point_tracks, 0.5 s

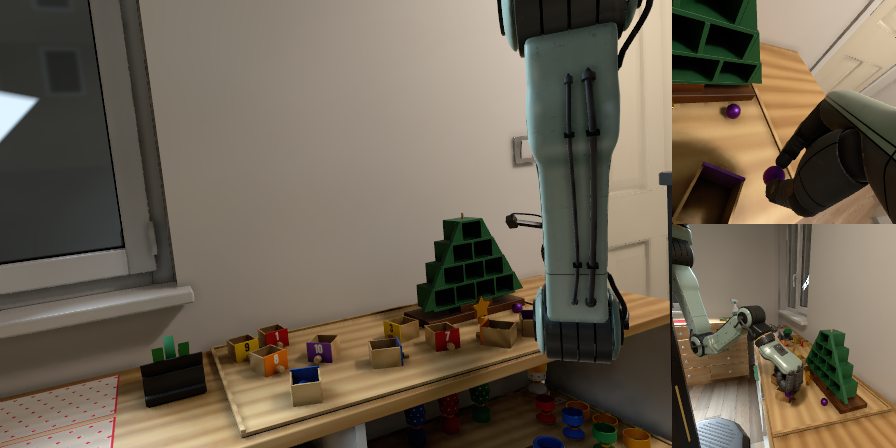R 487 147 1030, 9 99 13, 44 -15 89, 6, tips 19 39 149, 21 75 150, 8 53 83, -13 49 74. Base. Camera 391, -10 -99 -10
0: (554.7, 236.0, 1.015)
1: (556.1, 291.3, 1.018)
2: (556.3, 288.0, 1.041)
3: (0.019, 0.039, 0.149)
4: (0.021, 0.075, 0.150)
5: (0.008, 0.053, 0.083)
6: (-0.013, 0.049, 0.074)
base: (0.000, 0.000, 0.000)

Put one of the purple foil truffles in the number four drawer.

0: (530.9, 239.9, 1.003)
1: (531.1, 295.3, 1.010)
2: (536.4, 293.2, 1.022)
3: (0.020, 0.043, 0.148)
4: (0.022, 0.070, 0.149)
